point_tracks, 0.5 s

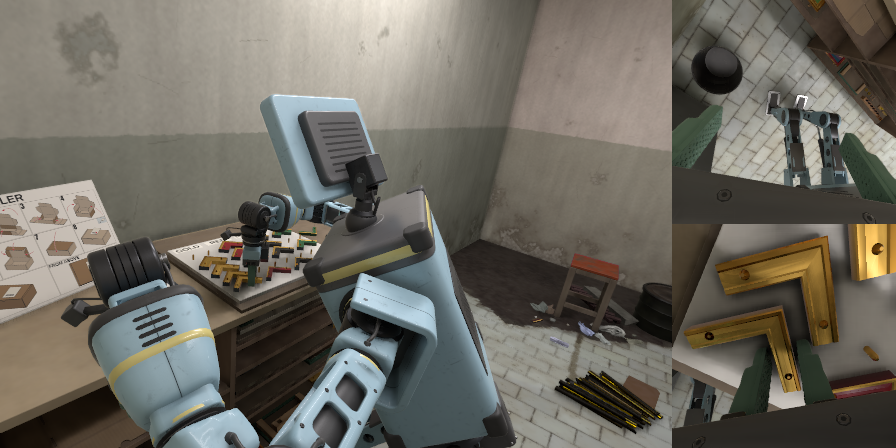R -254 168 1195, -11 93 35, -7 -35 93, 25. L -266 228 597, -6 82 57, 21 -54 81, 110. Base. Camera 1486, 11 -94 -34
0: (252.6, 242.3, 1.153)
1: (250.2, 282.2, 1.174)
2: (252.1, 275.0, 1.216)
10: (142.3, 319.5, 0.529)
11: (181.7, 339.8, 0.650)
12: (132.4, 413.8, 0.544)
base: (0.000, 0.000, 0.000)

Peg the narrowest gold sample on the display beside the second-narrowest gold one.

0: (243.7, 236.1, 1.125)
1: (241.3, 277.0, 1.145)
2: (243.5, 270.2, 1.185)
10: (142.1, 319.4, 0.529)
11: (181.6, 339.8, 0.650)
12: (132.3, 413.7, 0.544)
